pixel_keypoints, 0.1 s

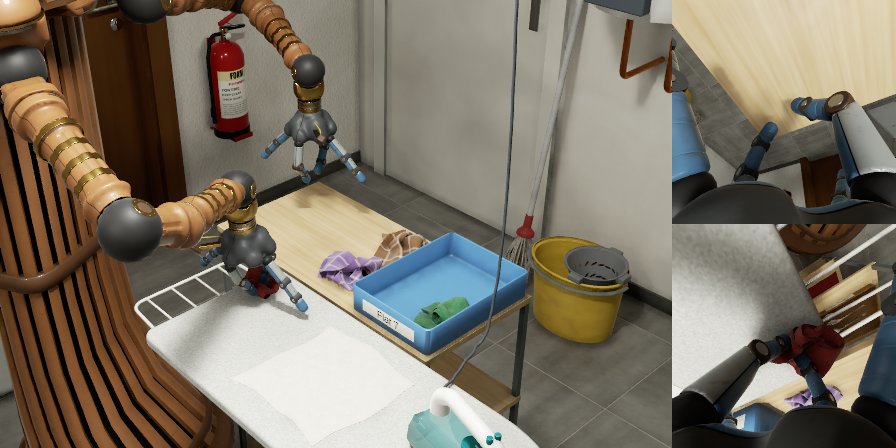R -189 148 2132, 7 79 61, 59 -53 62, 11, tips 0 0 178, 146 0 158, 0 31 178, -145 0 158. L -62 -135 2442, 2 85 52, -50 46 -74, 34, tips 0 27 179, 146 0 157, 0 -27 179, -146 0 158. Base. Camera 2124, -2 -86 -52

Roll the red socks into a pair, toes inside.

R410536500413600502419593499t500519484i492500506m500468482r508500506 L474359500469429499482414501i500500500m500500500r500500500 B500500500
